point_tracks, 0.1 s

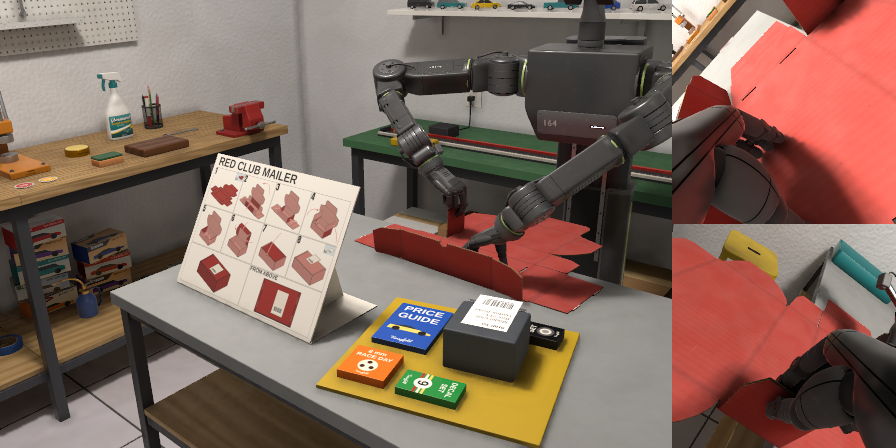R 300 -32 1686, 16 90 41, 69 20 -70, 0, tips 13 37 105, 18 46 106, 7 46 105, -8 34 54, -18 33 48. L 330 97 1485, 1 93 37, 72 25 -64, 81, tips 12 11 103, 18 -89 104, 3 -91 105, -10 -90 102, -24 -88 86. Base. Camera 645, -4 -93 -36
0: (450.6, 165.5, 1.637)
1: (451.8, 209.5, 1.693)
2: (458.3, 211.0, 1.679)
3: (0.013, 0.037, 0.105)
4: (0.018, 0.046, 0.106)
5: (0.007, 0.046, 0.105)
6: (-0.008, 0.034, 0.054)
7: (-0.018, 0.033, 0.048)
10: (489.4, 216.4, 1.441)
11: (505.4, 274.2, 1.453)
12: (465.7, 260.7, 1.517)
13: (0.012, 0.011, 0.103)
14: (0.018, -0.089, 0.104)
15: (0.003, -0.091, 0.105)
16: (-0.010, -0.090, 0.102)
17: (-0.024, -0.088, 0.086)
base: (0.000, 0.000, 0.000)

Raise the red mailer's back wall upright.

0: (449.9, 169.5, 1.639)
1: (451.2, 213.3, 1.696)
2: (457.7, 214.8, 1.682)
3: (0.020, 0.076, 0.076)
4: (0.015, 0.025, 0.094)
5: (0.004, 0.027, 0.092)
6: (-0.008, 0.034, 0.052)
7: (-0.017, 0.033, 0.047)
10: (487.8, 222.7, 1.447)
11: (503.9, 279.3, 1.460)
12: (467.1, 267.6, 1.521)
13: (0.014, 0.003, 0.106)
15: (0.001, -0.084, 0.108)
16: (-0.011, -0.090, 0.102)
